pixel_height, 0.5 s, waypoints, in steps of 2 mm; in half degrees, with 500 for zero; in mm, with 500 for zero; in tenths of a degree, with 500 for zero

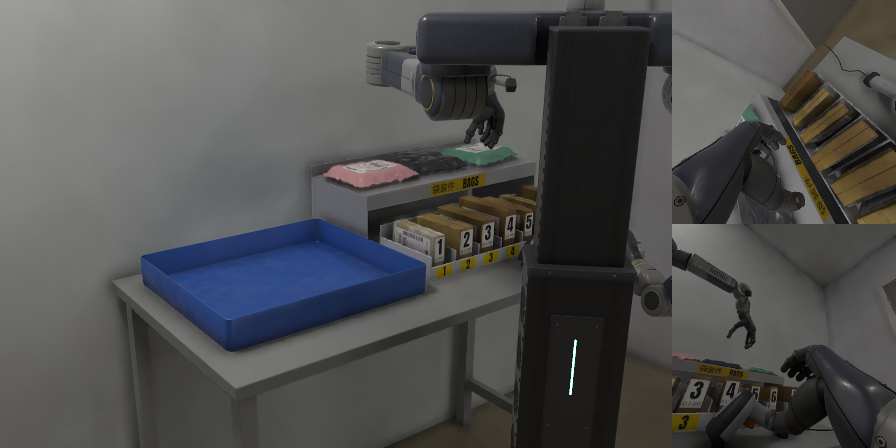R 577 566 1650, -54 21 82, 22 -90 38, 60, tips 15 9 124, 21 84 125, 4 84 125, -13 85 122, -28 87 109. L 365 383 1910, -35 93 5, -75 -25 -61, 74, tips 15 -3 125, 21 -91 126, 4 -91 125, -13 -91 121, -27 -91 108. Base. Camera 1461, 0 30 95, 100 1 0

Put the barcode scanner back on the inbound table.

done
